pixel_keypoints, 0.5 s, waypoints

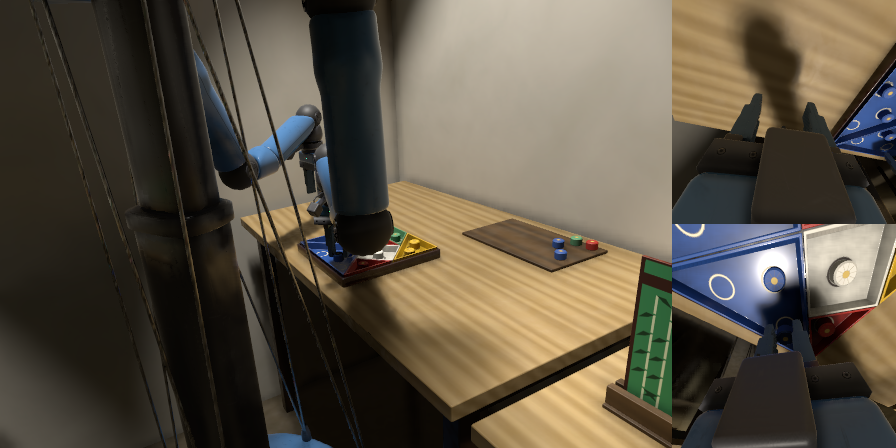R 8 64 1141, 9 94 33, 94 2 -33, 25. L -60 -101 1461, 9 94 33, 52 24 -82, 60. Base. Camera 485, -9 -94 -33

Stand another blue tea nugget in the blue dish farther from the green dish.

R499478505491548507515550503 L476392500 B500500500
